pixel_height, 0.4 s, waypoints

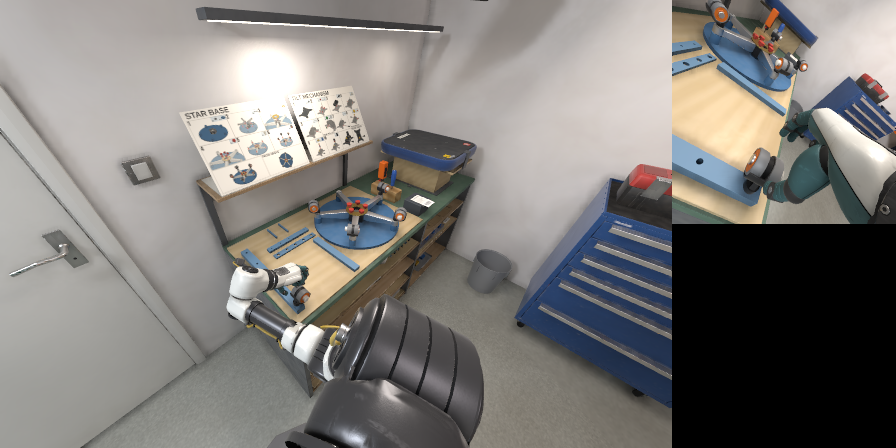R -145 672 525, 17 97 19, 68 -25 68, 66, tips 15 6 124, 23 87 125, 7 87 125, -10 40 66, -21 39 60. Base. Head -65 38. Camera 813, 0 61 79, 100 0 0

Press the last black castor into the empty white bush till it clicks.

R298292082500500499499t500500500i500500500m500500500r500500500l500500500 B500500500
